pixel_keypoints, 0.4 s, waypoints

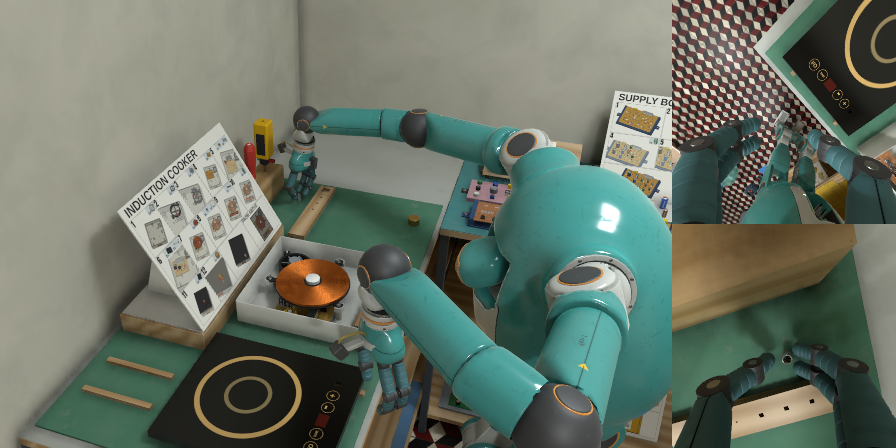R -107 -89 1842, -13 78 61, 55 -46 70, 18, tips 0 -18 145, 12 17 146, -12 17 146. L 66 257 1019, 0 83 56, -44 -50 74, 51, tips 0 35 145, 12 -33 146, -12 -34 146. Base. Camera 976, 1 -83 -55

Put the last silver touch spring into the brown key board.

R466400501459457503465450500t500502500i500498500m500498500 L544659500529719502553769498t500499500i500500500m500500500 B500500500
